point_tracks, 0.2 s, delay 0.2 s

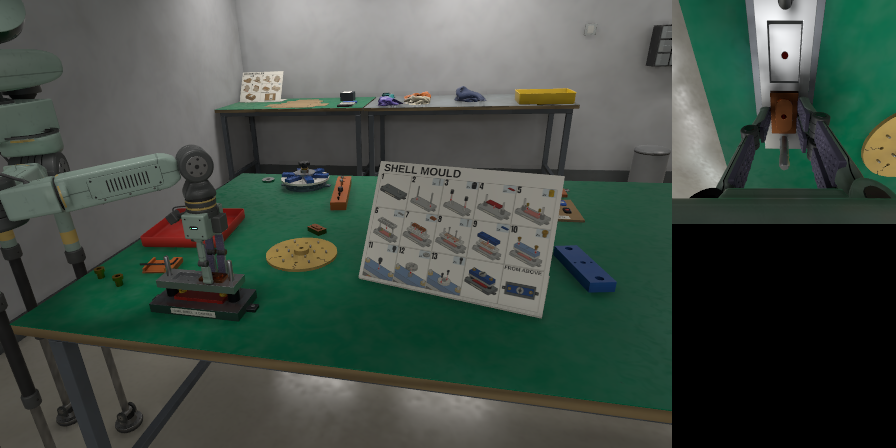R -276 105 989, 5 93 37, 23 -37 90, 33. Base. Camera 552, -5 -92 -38
0: (203.0, 219.9, 0.945)
1: (205.6, 275.5, 0.966)
2: (217.1, 264.5, 1.013)
base: (0.000, 0.000, 0.000)

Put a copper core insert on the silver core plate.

0: (203.1, 220.3, 0.946)
1: (204.3, 277.3, 0.960)
2: (218.4, 263.7, 1.019)
